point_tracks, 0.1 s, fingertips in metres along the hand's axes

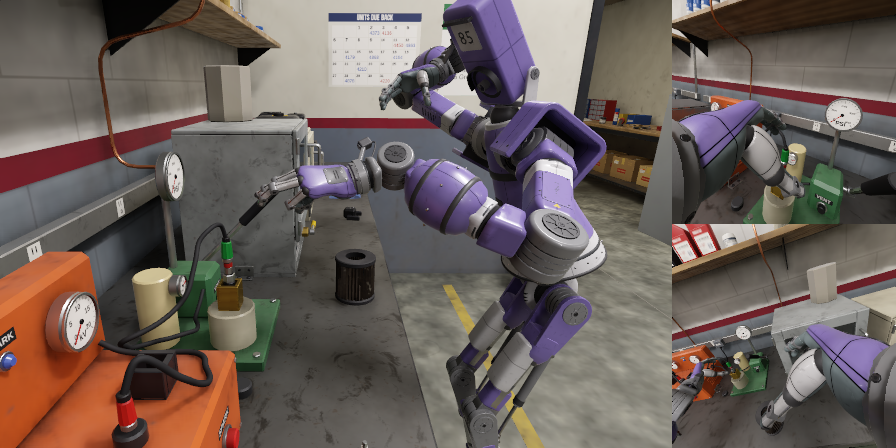R 178 -318 1092, -28 84 -47, -94 -15 30, 96, tips 15 -12 123, 21 106 124, 4 106 125, -13 107 122. L -101 -39 802, -73 50 46, 61 17 78, 88, tips 15 5 124, 24 -99 125, 6 -98 125, -10 -40 66. Camera 1388, 0 -95 -31
0: (413.0, 68.6, 1.148)
1: (426.8, 100.9, 1.075)
2: (382.1, 98.2, 1.109)
3 thumb: (0.015, -0.012, 0.123)
4 index: (0.021, 0.106, 0.124)
5 middle: (0.004, 0.106, 0.125)
6 ring: (-0.013, 0.107, 0.122)
10: (327.6, 166.4, 0.747)
11: (300.9, 207.7, 0.844)
12: (260.5, 195.9, 0.760)
13 thumb: (0.015, 0.005, 0.124)
14 index: (0.024, -0.099, 0.125)
15 middle: (0.006, -0.098, 0.125)
16 ring: (-0.010, -0.040, 0.066)

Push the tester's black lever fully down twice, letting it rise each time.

0: (413.0, 68.6, 1.149)
1: (426.8, 100.9, 1.075)
2: (382.1, 98.2, 1.109)
10: (321.2, 156.3, 0.758)
11: (303.7, 204.4, 0.855)
12: (257.7, 190.2, 0.777)
13 thumb: (0.015, 0.008, 0.124)
14 index: (0.024, -0.101, 0.125)
15 middle: (0.006, -0.101, 0.125)
16 ring: (-0.010, -0.040, 0.065)
